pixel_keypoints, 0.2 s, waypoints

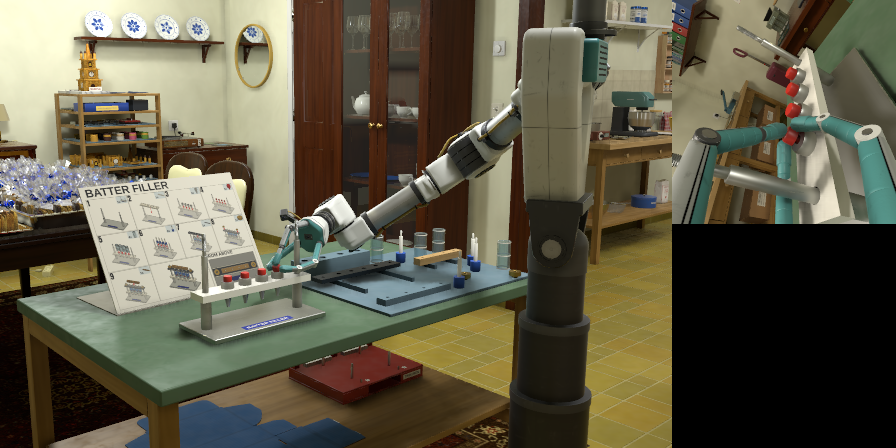R -126 84 1609, -42 38 -82, 12 92 37, 9, tips 0 -3 199, 13 7 200, -14 8 200. Base. Camera 507, 0 -98 -19

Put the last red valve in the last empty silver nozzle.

R466524500439551501441564499t500502499i495499498m505499498 B500500500
